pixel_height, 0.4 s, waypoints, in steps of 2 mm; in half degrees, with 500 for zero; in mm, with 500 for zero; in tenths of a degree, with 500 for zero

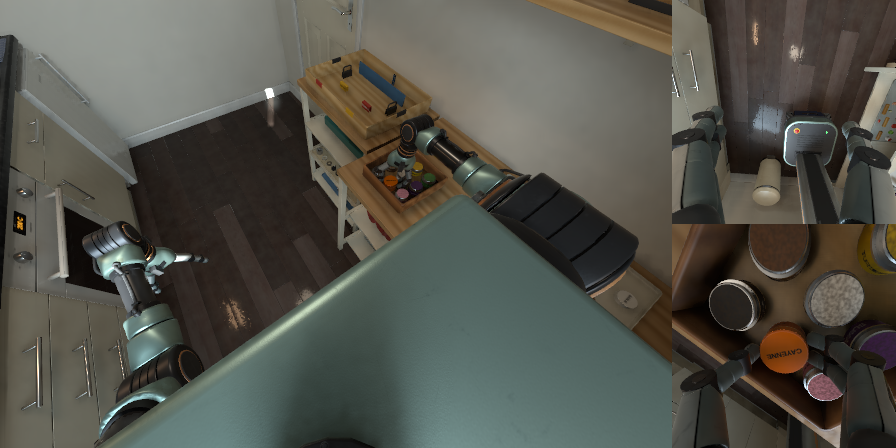R 209 667 550, -10 99 3, 97 10 -20, 50, tips 0 -35 145, 12 32 146, -12 33 146. L -479 678 197, 0 100 0, 82 0 58, 126, tips 0 75 145, 12 -74 147, -12 -74 147. Base. Camera 1574, 0 88 48, 100 0 0

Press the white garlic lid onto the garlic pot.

R394172470500499500503t500499500i500502500m500502500 L179272448 B500500500
